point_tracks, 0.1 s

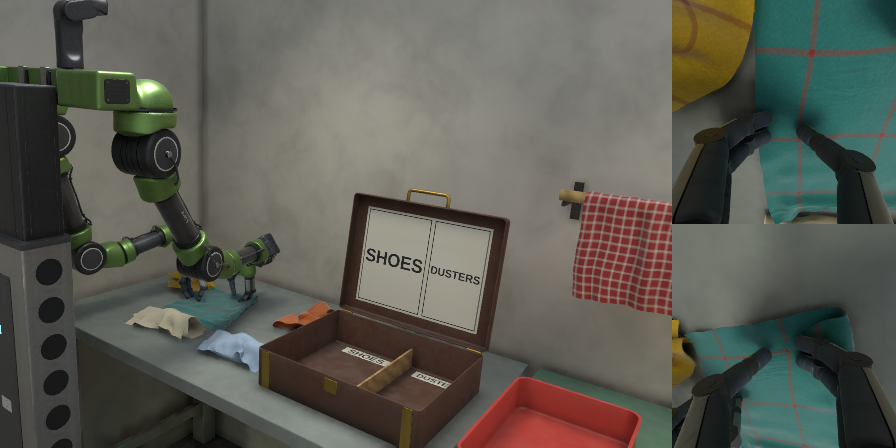R -342 250 2048, -25 90 36, 77 41 -48, 25, tips 0 -22 145, 12 20 146, -12 20 146. L -495 249 2035, -5 97 24, 81 18 -55, 26, tips 0 22 145, 12 -21 146, -12 -21 146. Base. Camera 1532, 5 -97 -23
0: (244.3, 264.2, 2.005)
1: (233.2, 291.1, 2.059)
2: (242.0, 297.1, 2.037)
3: (0.000, -0.022, 0.145)
4: (0.012, 0.020, 0.146)
5: (-0.012, 0.020, 0.146)
10: (192.9, 261.7, 2.007)
11: (197.6, 296.1, 2.022)
12: (188.6, 292.8, 2.048)
13: (0.000, 0.022, 0.145)
14: (0.012, -0.021, 0.146)
15: (-0.012, -0.021, 0.146)
base: (0.000, 0.000, 0.000)

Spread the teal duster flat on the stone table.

0: (247.5, 265.3, 2.004)
1: (236.2, 292.1, 2.058)
2: (245.4, 298.3, 2.036)
4: (0.012, 0.021, 0.147)
5: (-0.012, 0.021, 0.146)
10: (192.7, 262.7, 2.008)
11: (197.6, 297.2, 2.023)
12: (188.4, 293.9, 2.049)
14: (0.012, -0.021, 0.147)
15: (-0.012, -0.023, 0.148)
